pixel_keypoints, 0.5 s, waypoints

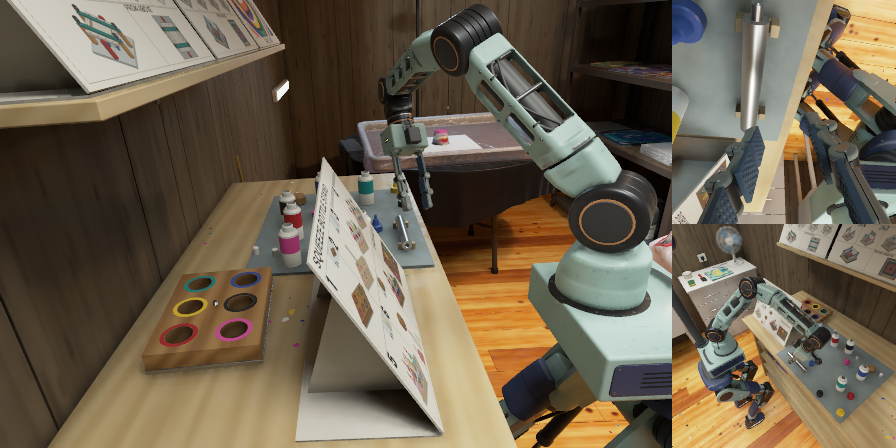R 191 -55 1066, 17 98 -13, 92 -11 37, 44. Base. Camera 1342, -7 -91 -40

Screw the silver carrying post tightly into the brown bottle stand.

R560404545551472540577470516 B500500500
